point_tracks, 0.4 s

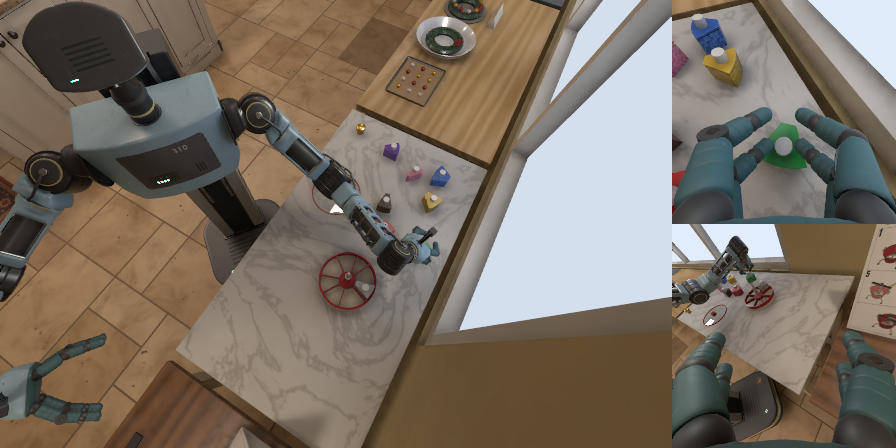R -461 292 573, 82 4 57, 2 100 -9, 112, tips 19 -66 131, 19 66 131, -19 66 131, -19 -66 131. L 276 59 916, 60 -11 80, 56 76 -32, 22, tips 19 18 131, 19 -19 131, -19 -19 131, -19 19 131. Base. Camera 946, 1 -39 -92
0: (3.4, 393.2, 0.505)
1: (96.2, 339.9, 0.580)
2: (92.3, 411.7, 0.567)
3: (0.019, -0.066, 0.131)
4: (0.019, 0.066, 0.131)
5: (-0.019, 0.066, 0.131)
6: (-0.019, -0.066, 0.131)
10: (409.5, 249.3, 0.821)
11: (429.7, 247.6, 0.909)
12: (420.7, 237.0, 0.923)
13: (0.019, 0.018, 0.131)
14: (0.019, -0.019, 0.131)
15: (-0.019, -0.019, 0.131)
16: (-0.019, 0.019, 0.131)
base: (0.000, 0.000, 0.000)

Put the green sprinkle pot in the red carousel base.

0: (3.3, 393.1, 0.506)
1: (96.2, 339.8, 0.580)
2: (92.2, 411.6, 0.567)
10: (408.5, 250.6, 0.831)
11: (427.3, 247.3, 0.922)
12: (421.0, 239.8, 0.931)
13: (0.019, 0.013, 0.129)
14: (0.019, -0.011, 0.128)
15: (-0.019, -0.011, 0.128)
16: (-0.019, 0.011, 0.128)
